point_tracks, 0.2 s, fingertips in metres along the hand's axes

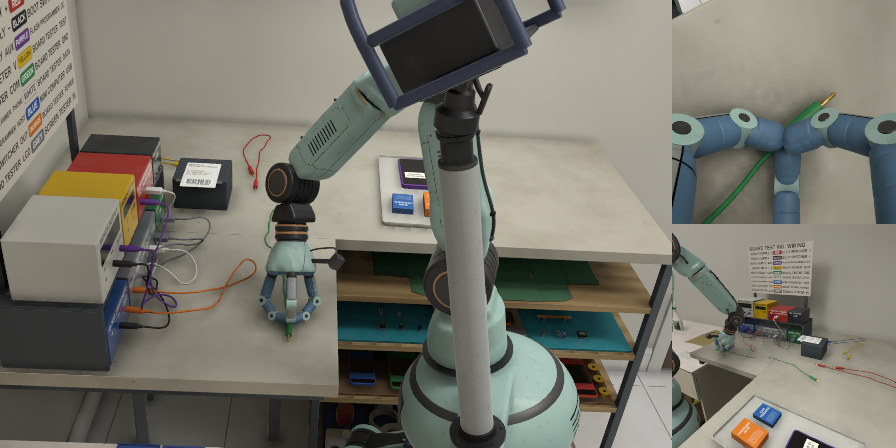R -82 180 1324, -2 100 -3, -81 -3 -58, 2, tips 0 -8 131, 7 4 128, -8 7 131. Base. Camera 1683, 6 -86 -51
0: (290.2, 256.4, 1.328)
1: (294.0, 323.7, 1.330)
2: (283.6, 324.2, 1.317)
3 thumb: (0.000, -0.008, 0.131)
4 index: (0.007, 0.004, 0.128)
5 middle: (-0.008, 0.007, 0.131)
base: (0.000, 0.000, 0.000)

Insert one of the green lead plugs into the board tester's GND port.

0: (289.7, 254.1, 1.324)
1: (293.2, 321.7, 1.325)
2: (283.6, 322.1, 1.313)
3 thumb: (0.000, -0.002, 0.127)
4 index: (0.001, 0.001, 0.125)
5 middle: (0.000, 0.000, 0.125)
